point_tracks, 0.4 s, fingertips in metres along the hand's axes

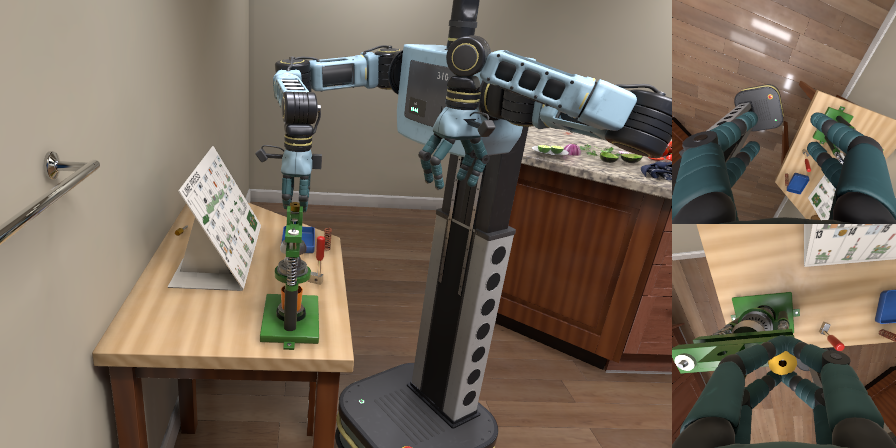R -91 -41 1186, -6 92 39, 4 -39 92, 0, tips 21 -1 127, 19 5 130, -19 0 128, -19 -5 129. L 217 -87 990, -6 92 39, -93 10 -36, 54, tips 18 35 131, 19 -35 131, -19 -36 131, -19 35 131. Base. Camera 1455, 6 -92 -39
0: (296.7, 153.4, 1.139)
1: (294.4, 206.4, 1.177)
2: (295.3, 203.2, 1.195)
3 thumb: (0.021, -0.001, 0.127)
4 index: (0.019, 0.005, 0.130)
5 middle: (-0.019, 0.000, 0.128)
6 ring: (-0.019, -0.005, 0.129)
10: (459.3, 113.3, 0.944)
11: (433.0, 178.2, 0.977)
12: (466.3, 175.6, 1.004)
13 thumb: (0.018, 0.035, 0.131)
14 index: (0.019, -0.035, 0.131)
15 middle: (-0.019, -0.036, 0.131)
16 ring: (-0.019, 0.035, 0.131)
base: (0.000, 0.000, 0.000)

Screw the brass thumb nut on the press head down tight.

0: (296.2, 152.8, 1.137)
1: (290.2, 204.8, 1.180)
2: (298.5, 203.9, 1.188)
3 thumb: (0.018, 0.016, 0.114)
4 index: (0.019, -0.031, 0.099)
5 middle: (-0.019, -0.032, 0.100)
6 ring: (-0.019, 0.029, 0.101)
10: (459.2, 113.4, 0.944)
11: (433.0, 178.3, 0.977)
12: (466.2, 175.7, 1.004)
15 middle: (-0.019, -0.035, 0.131)
